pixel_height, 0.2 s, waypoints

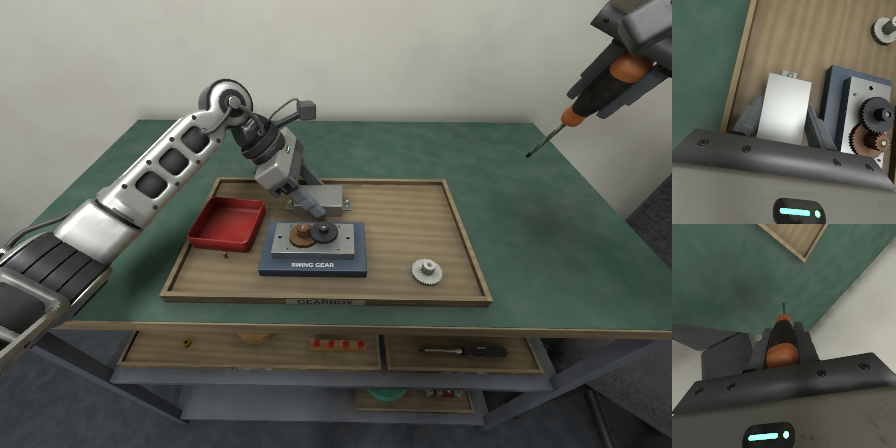R 299 138 336, 9 87 49, -69 -30 66, 29. L -32 347 396, 59 81 -1, -1 0 -100, 55. Base. Head 3 46. Camera 377, 0 72 69, 100 0 0

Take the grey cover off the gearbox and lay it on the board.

R596094239500500500490 L317197030500500500515 B500500500
